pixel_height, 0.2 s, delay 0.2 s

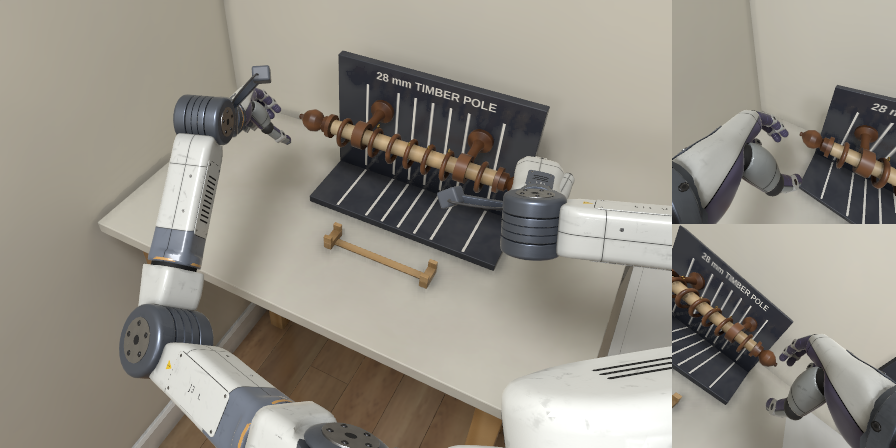R 266 627 658, 16 91 40, 33 -42 84, 60, tips 15 9 124, 23 84 126, 6 85 126, -10 40 66, -22 39 59. L -115 641 889, 56 76 32, 35 13 -93, 60, tips 15 -10 124, 23 -84 125, 6 -84 125, -10 -40 66, -22 -39 59. Base. Camera 866, -1 71 70, 100 2 0

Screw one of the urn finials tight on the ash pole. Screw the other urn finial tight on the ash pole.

R521203238500500500501t500501500i500500500m500500500r500500500l500500500 L273120234520529550501t500500500i500500500m500500500r500500499l500500500 B500500500
